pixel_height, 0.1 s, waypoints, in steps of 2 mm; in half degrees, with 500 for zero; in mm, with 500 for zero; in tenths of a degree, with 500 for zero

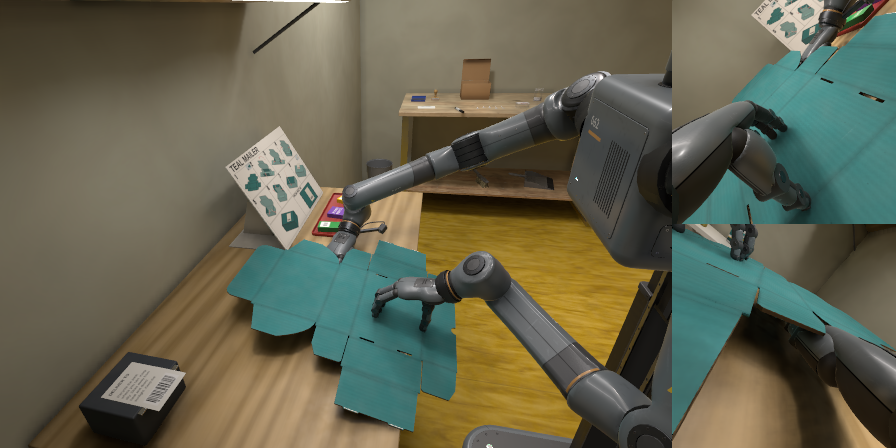R -22 665 861, -16 94 -29, -46 -33 -83, 28, tips 58 103 74, 33 143 97, 6 153 101, -22 144 97. L 121 602 645, -27 96 6, 87 27 -42, 87, tips 18 6 123, 28 -98 125, 6 -98 124, -17 -98 121. Base. Camera 1506, -2 49 87, 100 4 0

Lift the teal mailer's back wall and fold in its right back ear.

R334279428500485500499t501500501i500502497m500500500r500500501 L399317447496499482499t500498500i500500500m500500500r500499500 B500500500
